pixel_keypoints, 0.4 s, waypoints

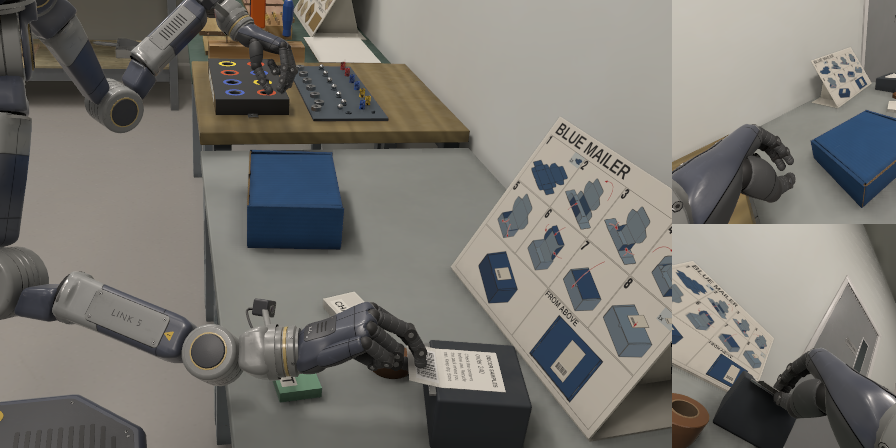R 92 164 940, 85 48 21, 52 -75 -40, 0, tips 16 42 124, 23 53 125, 8 53 126, -10 41 57, -22 41 52. L -124 -277 1579, 13 99 0, -98 12 17, 9, tips 15 -35 124, 24 -59 125, 6 -59 125, -10 -40 66, -21 -39 59. Base. Camera 649, 7 -89 -45

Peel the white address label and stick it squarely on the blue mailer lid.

R486610489566688490575672490t501516494i499494497m497487493r499502499l500501499 L431207500434296500444294500t500500500i500500500m500500500r500500500l500500500 B500500500
